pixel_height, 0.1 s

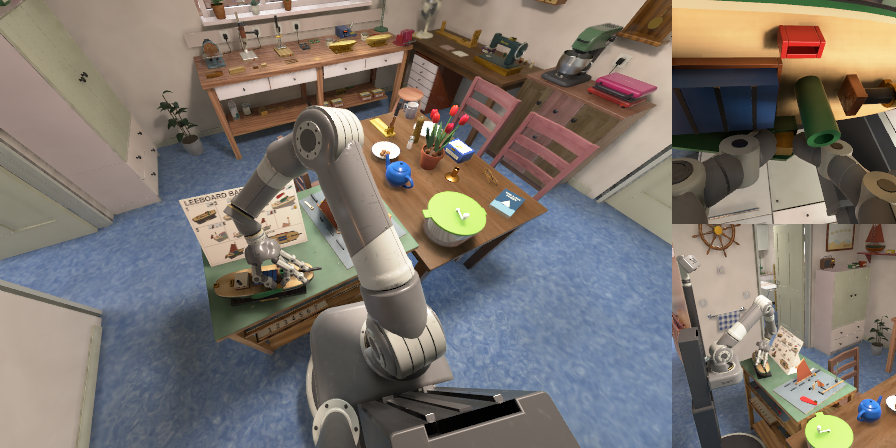R -203 758 285, 27 83 -48, 96 -18 24, 10, tips 0 -18 175, 30 107 171, 0 16 178, -30 98 175. Camera 869, 0 82 58, 100 0 0

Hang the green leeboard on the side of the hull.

R277282111500500500507t500496500i500500500m500504500r500500500
